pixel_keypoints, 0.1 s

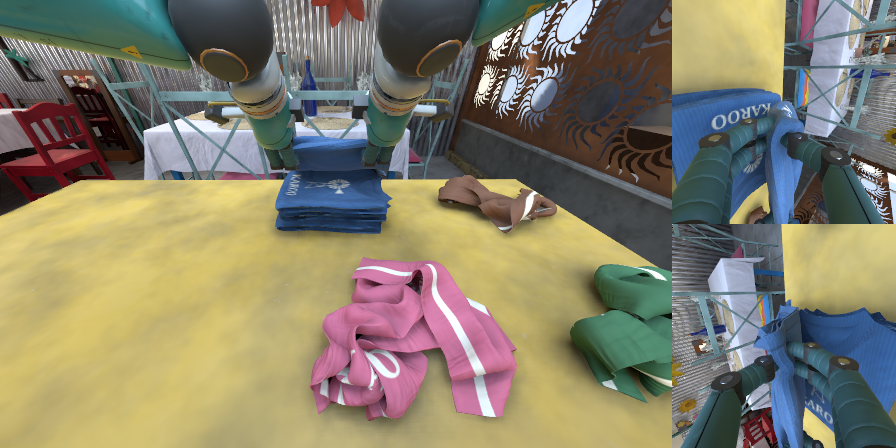R 66 -144 407, -1 6 100, -1 100 -6, 2, tips 0 -7 145, 12 10 146, -12 14 145. L -84 -141 408, 1 6 100, 1 -100 6, 0, tips 0 0 143, 12 -17 145, -12 -18 145. Base. Head 0 35. Camera 1057, 0 -82 -57

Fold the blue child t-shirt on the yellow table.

R552344481535386486535399488t500524486i500480491m500485494 L432347484452389489453402490t500482488i500518493m500514495 B500500500
